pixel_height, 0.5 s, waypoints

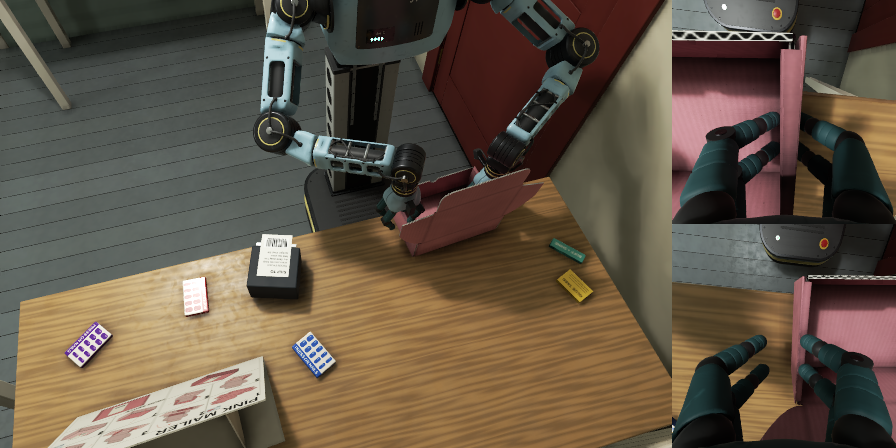R 163 1048 627, 2 100 1, 93 -2 36, 34, tips 19 -25 131, 19 25 131, -19 24 131, -19 -25 131. L 405 1114 719, 0 100 0, 94 0 35, 9, tips 19 14 128, 19 -11 128, -19 -11 128, -19 14 128. Base. Camera 1140, 0 87 50, 100 0 0

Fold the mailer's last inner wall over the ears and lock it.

R396217085500500502504t500500500i500505501m500497500r500500500 L480200026500500500524t500511503i500487503m500487503r500511502 B500500500
